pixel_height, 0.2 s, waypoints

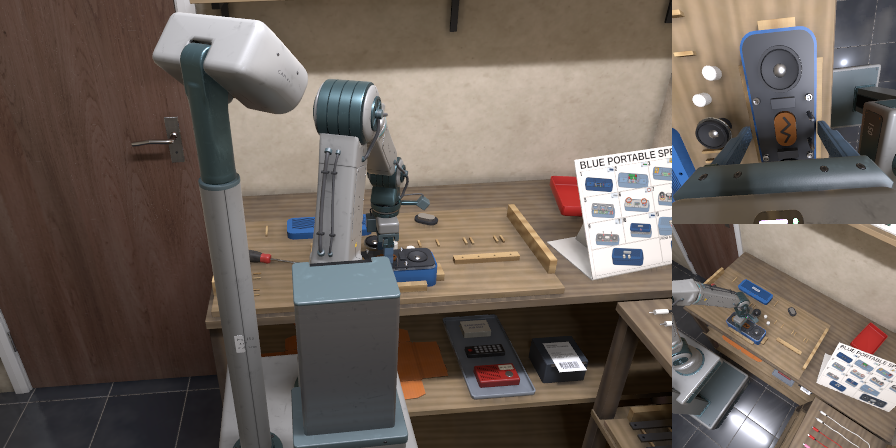R 100 735 1139, 0 100 0, 7 0 -100, 94. Base. Camera 820, -1 49 87, 100 2 0

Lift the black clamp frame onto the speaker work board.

R384255086500500499449 B500500500
